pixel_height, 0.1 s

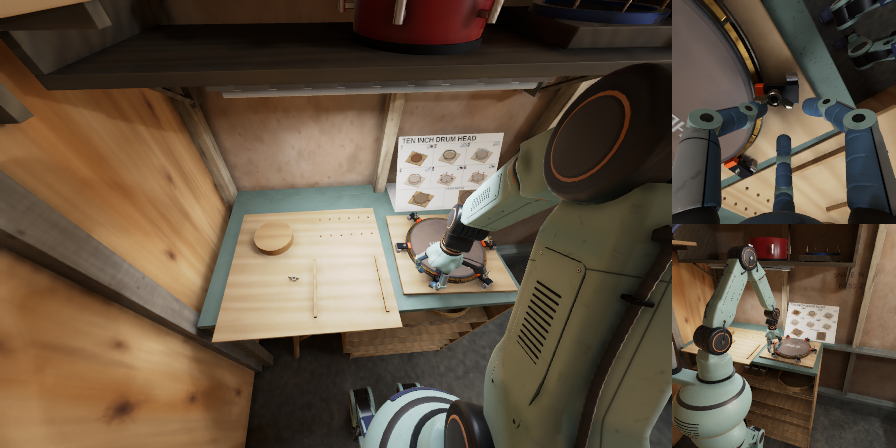R 301 640 331, 0 100 0, -88 -1 -47, 43, tips 0 -28 146, 26 15 147, -27 15 146. Base. Head -5 50. Camera 707, 0 77 64, 100 0 0

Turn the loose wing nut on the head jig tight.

R435277068500500500503t500495501i500500500m500500500 B500500500 E500500
